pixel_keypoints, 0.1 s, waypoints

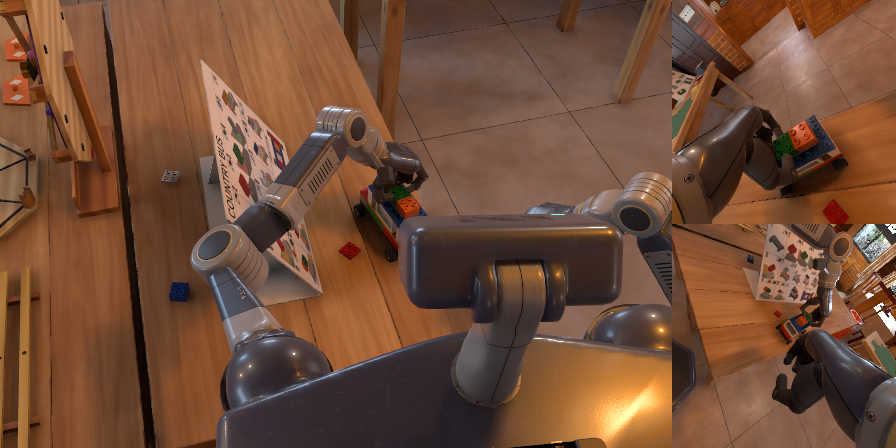R 315 64 1151, 0 64 77, -81 -45 38, 7, tips 18 31 107, 18 63 107, 7 43 74, -10 40 66, -21 39 60. L 120 -53 1365, 1 67 74, -89 34 -30, 16, tips 18 -25 106, 18 -67 108, 7 -45 62, -10 -43 56, -22 -41 51. Base. Camera 1129, 0 -64 -77

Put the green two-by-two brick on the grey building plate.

R709486499701564499684551501t500500500i500500500m500501501r500500500l500500500 L565391504556463505565458501t499491497i502513495m500500500r500500500l500499500 B500500500
